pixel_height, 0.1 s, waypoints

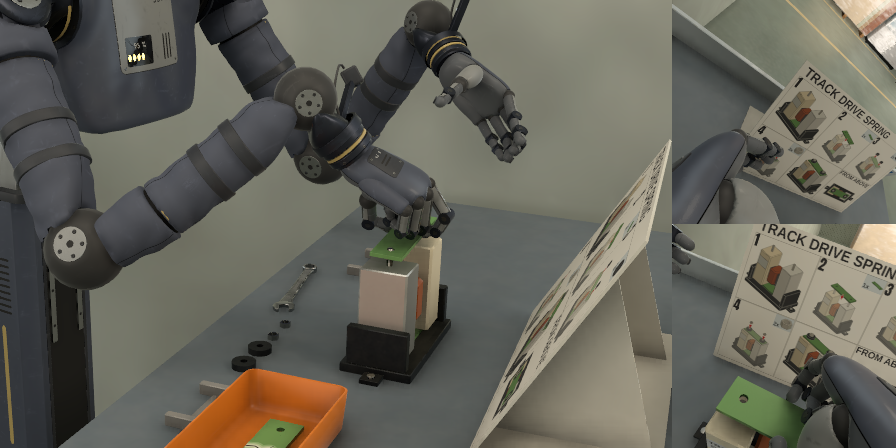R 101 437 1268, 13 94 32, 93 -1 -36, 22, tips 17 21 107, 17 71 108, 7 45 64, -10 43 56, -22 42 51. L 200 321 1406, -22 33 -92, -90 -44 5, 96, tips 15 12 123, 21 -106 124, 4 -106 125, -13 -107 122, -28 -104 102. Base. Camera 585, 1 32 95, 100 -3 0

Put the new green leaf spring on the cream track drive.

R404237146500500500485t500504498i501495498m500499500r500500500l500500500 L479120265 B500500500
